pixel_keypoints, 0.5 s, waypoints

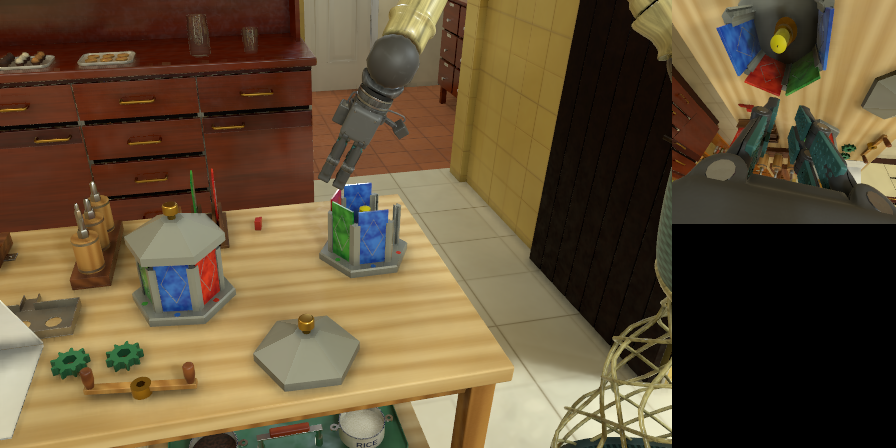R 0 -97 1066, -41 74 53, -19 50 -85, 24. Camera 641, 0 -87 -50

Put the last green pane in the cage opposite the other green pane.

R431334543426398554410408565
